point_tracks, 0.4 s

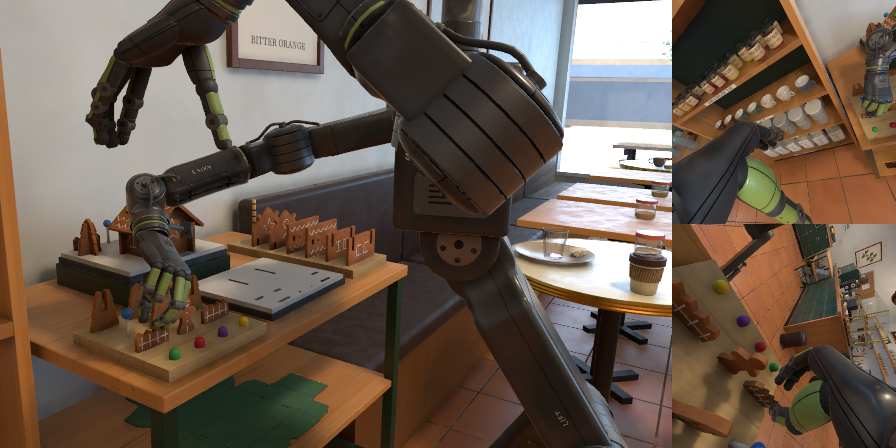R -297 153 941, -28 93 -22, 84 13 -52, 24, tips 15 27 124, 24 66 126, 6 66 125, -10 40 66, -21 39 60. L -173 -91 602, -2 97 22, 98 7 -20, 96, tips 15 12 123, 21 -106 124, 4 -106 125, -13 -107 122, -28 -104 102. Base. Camera 1236, 2 -97 -22
0: (177.6, 247.1, 0.967)
1: (143.4, 314.0, 0.952)
2: (161.7, 319.9, 0.929)
3: (0.015, 0.027, 0.124)
4: (0.024, 0.066, 0.126)
5: (0.006, 0.066, 0.125)
6: (-0.010, 0.040, 0.066)
7: (-0.021, 0.039, 0.060)
10: (163.1, 13.3, 0.575)
11: (220.5, 137.3, 0.590)
12: (117.8, 133.1, 0.613)
13: (0.015, 0.012, 0.123)
14: (0.021, -0.106, 0.124)
15: (0.004, -0.106, 0.125)
16: (-0.013, -0.107, 0.122)
17: (-0.028, -0.104, 0.102)
base: (0.000, 0.000, 0.000)

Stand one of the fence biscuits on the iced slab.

0: (177.3, 260.3, 0.974)
1: (146.4, 327.9, 0.954)
2: (157.3, 331.6, 0.940)
3: (0.015, 0.036, 0.124)
4: (0.024, 0.054, 0.126)
5: (0.006, 0.057, 0.125)
6: (-0.010, 0.040, 0.067)
10: (163.0, 13.4, 0.575)
11: (220.5, 137.4, 0.590)
12: (117.7, 133.2, 0.613)
